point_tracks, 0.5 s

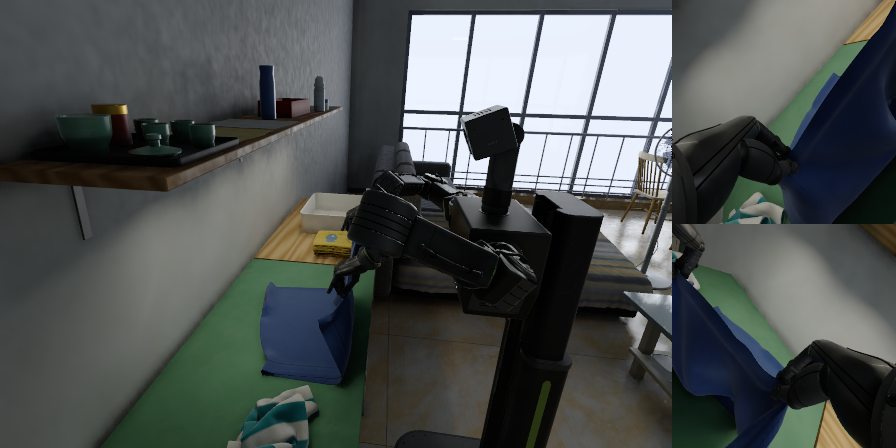R 60 40 1223, -11 94 32, -97 -4 -22, 0, tips 13 33 104, 18 43 106, 3 39 106, -11 38 102, -23 73 92. L 23 177 993, -11 92 37, 95 20 -23, 0, tips 16 -33 104, 19 -44 106, 4 -35 103, -11 -38 102, -24 -73 92. Base. Camera 1500, 2 -94 -35
0: (358.3, 199.9, 1.184)
1: (356.4, 235.2, 1.225)
2: (350.5, 235.0, 1.221)
3: (0.013, 0.033, 0.104)
4: (0.018, 0.043, 0.106)
5: (0.003, 0.039, 0.106)
6: (-0.011, 0.038, 0.102)
7: (-0.023, 0.073, 0.092)
10: (349.1, 249.2, 0.948)
11: (347.3, 290.7, 0.990)
12: (340.1, 288.8, 0.995)
13: (0.016, -0.033, 0.104)
14: (0.019, -0.044, 0.106)
15: (0.004, -0.035, 0.103)
16: (-0.011, -0.038, 0.102)
17: (-0.024, -0.073, 0.092)
base: (0.000, 0.000, 0.000)

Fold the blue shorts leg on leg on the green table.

0: (346.2, 192.9, 1.186)
1: (345.2, 228.3, 1.228)
2: (339.3, 228.2, 1.223)
3: (0.020, 0.075, 0.074)
4: (0.014, 0.016, 0.090)
5: (0.005, 0.025, 0.097)
7: (-0.022, 0.073, 0.092)
10: (336.6, 246.3, 0.950)
11: (336.2, 287.9, 0.992)
12: (328.9, 286.2, 0.997)
13: (0.020, -0.075, 0.075)
14: (0.014, -0.015, 0.089)
15: (0.005, -0.026, 0.098)
16: (-0.011, -0.039, 0.102)
17: (-0.024, -0.073, 0.093)
